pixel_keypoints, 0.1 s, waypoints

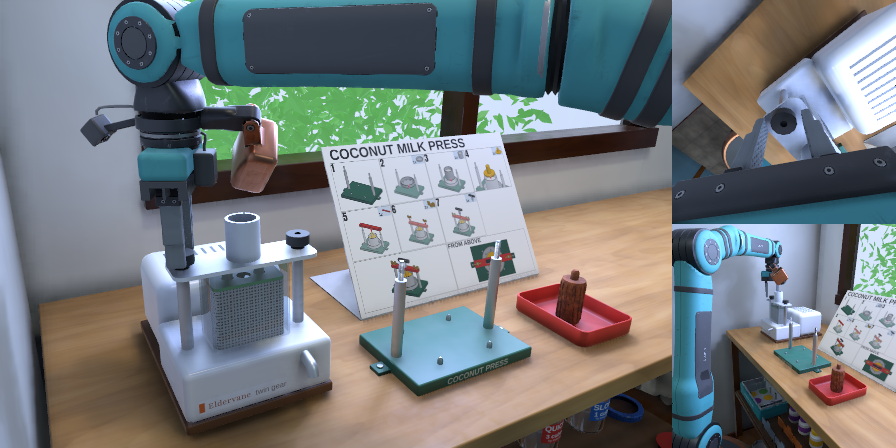R -178 28 626, -2 95 32, -8 -32 94, 42. Camera 1265, 2 -95 -32

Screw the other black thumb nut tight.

R354281445362467433361437463
